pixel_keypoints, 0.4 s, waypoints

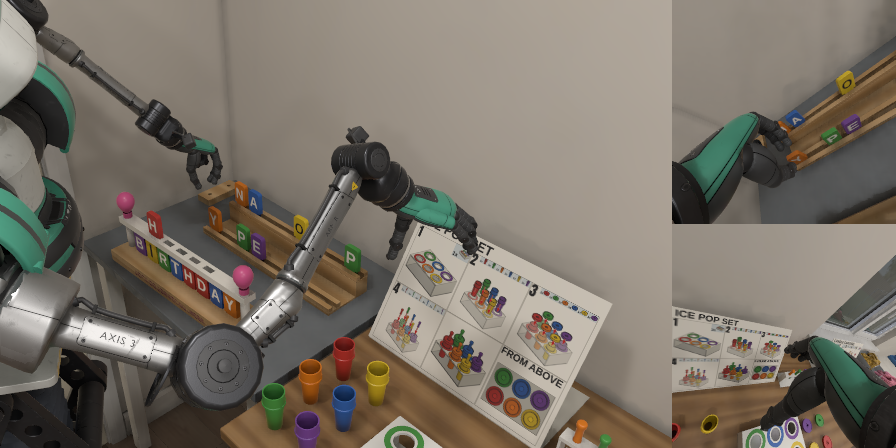R 145 34 1046, 7 76 65, 97 -19 12, 96, tips 15 -12 123, 21 106 124, 4 106 125, -13 107 122, -28 104 102. L -315 -103 1607, -1 83 56, -69 40 -60, 25, tips 15 -27 125, 23 -67 126, 6 -67 126, -10 -40 66, -22 -39 60. Base. Camera 993, 2 -84 -54

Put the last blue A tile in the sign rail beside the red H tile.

R592440500555542500626520500 L412351558406420553422410555t500500500i500500500m500500500r500501500l500500499 B500500500
